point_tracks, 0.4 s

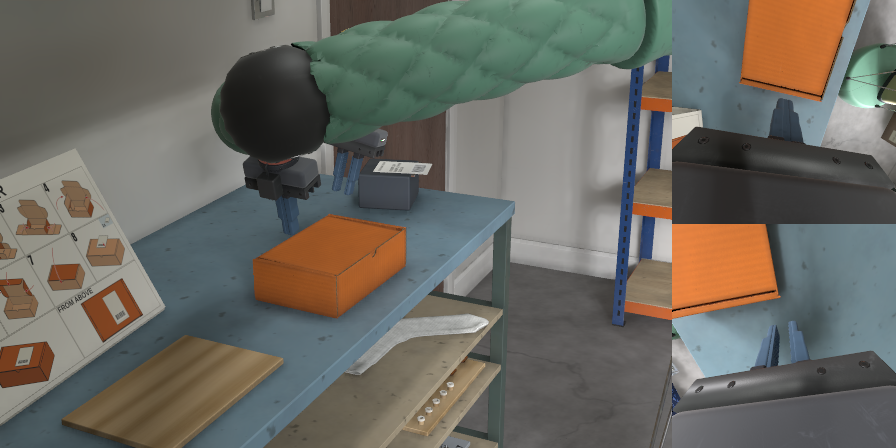R 14 -71 1932, -21 94 28, -88 -31 37, 15. L -72 2 1641, 12 82 55, 87 18 -46, 0. Base. Camera 724, -2 -94 -35
0: (356.3, 123.7, 1.899)
1: (350.6, 188.0, 1.925)
2: (334.2, 182.6, 1.938)
10: (278.1, 159.9, 1.574)
11: (295.0, 225.6, 1.636)
12: (284.4, 223.3, 1.645)
base: (0.000, 0.000, 0.000)

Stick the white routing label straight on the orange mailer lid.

0: (415.8, 122.6, 1.951)
1: (391.2, 177.2, 2.002)
2: (375.5, 164.8, 2.009)
10: (272.3, 160.5, 1.568)
11: (290.0, 226.0, 1.631)
12: (279.4, 223.7, 1.640)
base: (0.000, 0.000, 0.001)
